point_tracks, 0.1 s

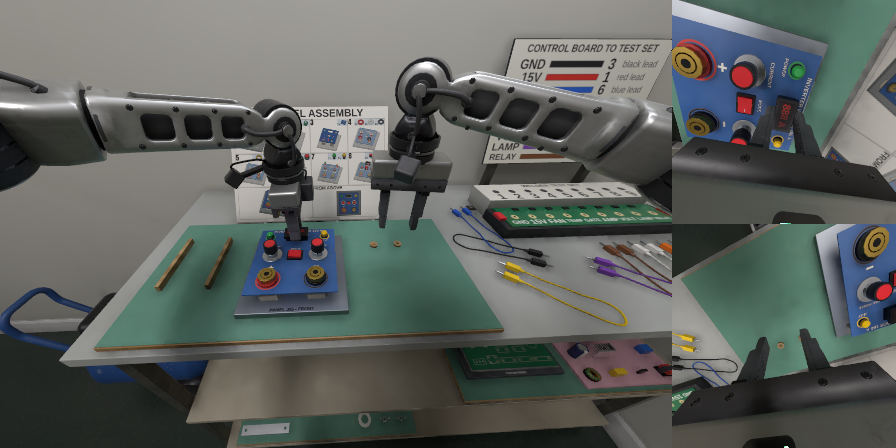R 112 -5 407, 1 80 60, -99 -6 9, 44. L -84 10 470, 3 77 64, -5 -64 77, 27. Base. Camera 375, 0 -80 -60
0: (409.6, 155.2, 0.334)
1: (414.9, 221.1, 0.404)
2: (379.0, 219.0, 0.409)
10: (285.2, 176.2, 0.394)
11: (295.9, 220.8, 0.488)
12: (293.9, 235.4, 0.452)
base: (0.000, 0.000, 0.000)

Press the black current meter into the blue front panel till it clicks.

0: (409.5, 155.1, 0.334)
1: (414.8, 221.0, 0.403)
2: (378.9, 219.0, 0.409)
10: (288.5, 177.2, 0.402)
11: (296.5, 223.8, 0.490)
12: (294.8, 235.2, 0.459)
